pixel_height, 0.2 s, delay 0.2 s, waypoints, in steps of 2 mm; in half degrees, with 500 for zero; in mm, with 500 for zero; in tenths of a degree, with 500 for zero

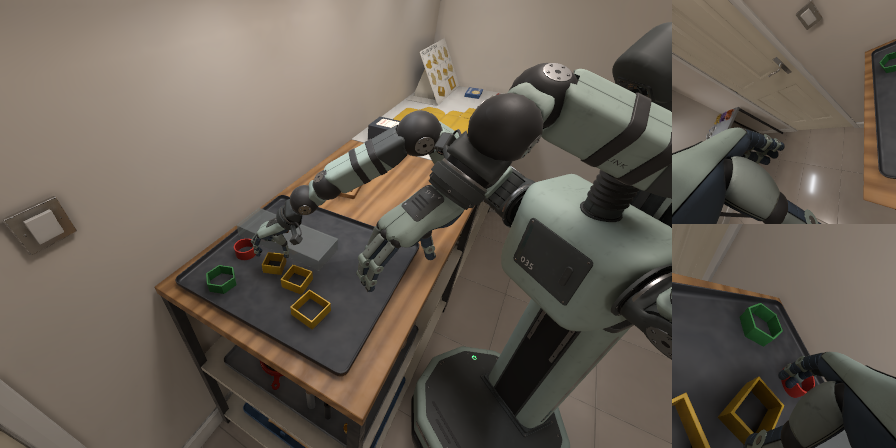R -174 637 667, 0 100 0, -98 0 17, 63, tips 12 2 104, 20 77 105, 5 77 105, -8 34 55. L 81 323 318, 0 100 0, 94 0 35, 81, tips 13 10 103, 18 -89 104, 3 -89 105, -11 -90 102. Base. Camera 1547, 0 63 78, 100 0 0

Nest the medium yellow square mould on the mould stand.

R273259441500500500490t500505500i500495500m500495500r500500500 L397262612500500500500 B500500500
